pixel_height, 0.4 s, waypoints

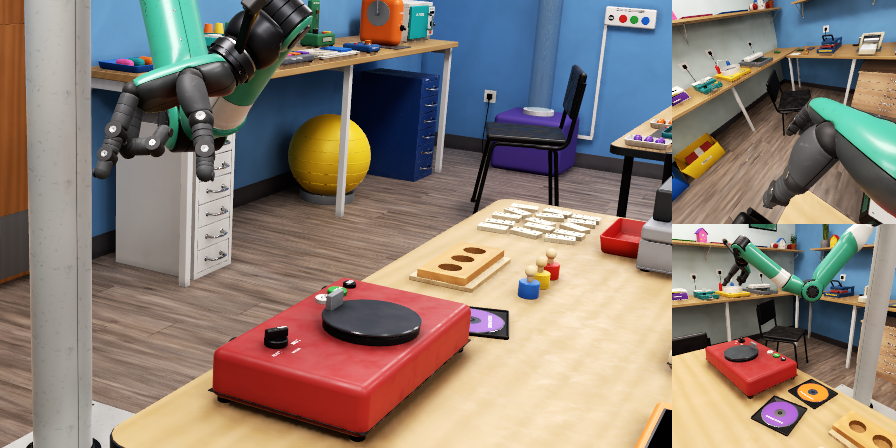R -204 270 1200, -4 77 -64, -99 5 12, 74, tips 22 -8 153, 21 117 156, 8 55 93. Camera 626, 2 26 96, 100 -6 0

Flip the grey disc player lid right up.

R196179329504471504480t500514500i500489498m500500500
